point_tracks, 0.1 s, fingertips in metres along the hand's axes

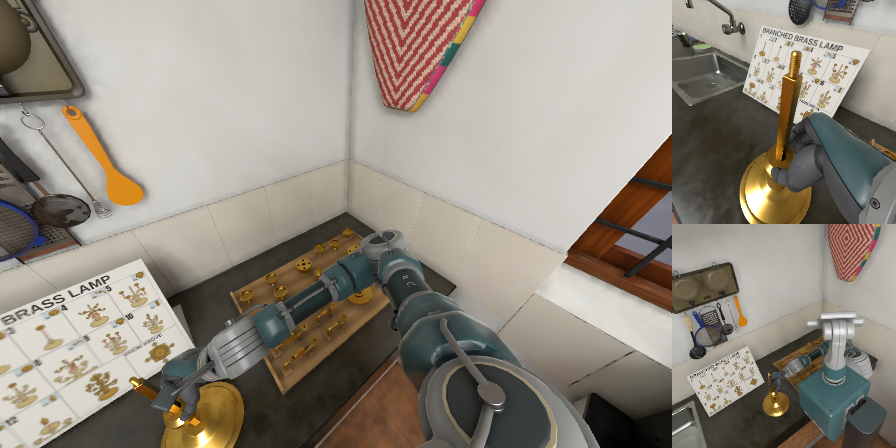R -307 351 432, -28 94 19, -87 -33 36, 18, tips 14 23 124, 16 67 125, 6 45 63, -10 43 56, -22 42 51. Base. Head -40 38. Camera 700, 0 -79 -62
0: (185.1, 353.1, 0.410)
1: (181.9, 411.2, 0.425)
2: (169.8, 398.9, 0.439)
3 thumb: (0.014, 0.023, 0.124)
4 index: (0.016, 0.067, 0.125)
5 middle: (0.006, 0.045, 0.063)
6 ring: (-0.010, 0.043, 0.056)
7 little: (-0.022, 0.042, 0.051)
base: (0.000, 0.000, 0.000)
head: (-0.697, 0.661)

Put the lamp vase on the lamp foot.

0: (192.0, 360.2, 0.430)
1: (186.2, 412.8, 0.449)
2: (179.1, 405.6, 0.457)
3 thumb: (0.016, 0.043, 0.119)
4 index: (0.018, 0.046, 0.118)
6 ring: (-0.011, 0.043, 0.056)
